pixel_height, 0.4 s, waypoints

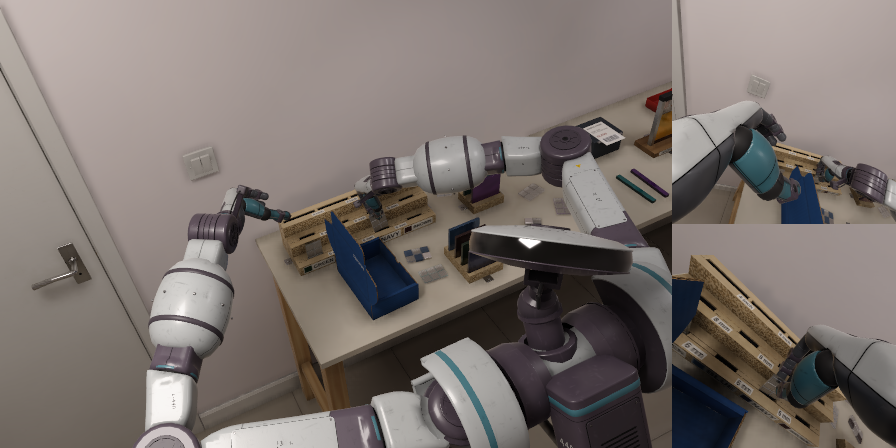R -17 1251 1404, 16 98 8, -46 1 89, 1, tips 21 46 153, 30 68 154, 5 67 154. L -256 957 1122, 66 58 48, 63 -7 -77, 76, tips 22 -12 153, 30 -106 155, 6 -109 154. Base. Camera 1361, -7 67 74, 99 11 0

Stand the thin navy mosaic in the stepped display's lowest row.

R375213105498500504499t500513496i500490496m501494497 L271206404500500500470t500485500i500518500m500518500 B500500500
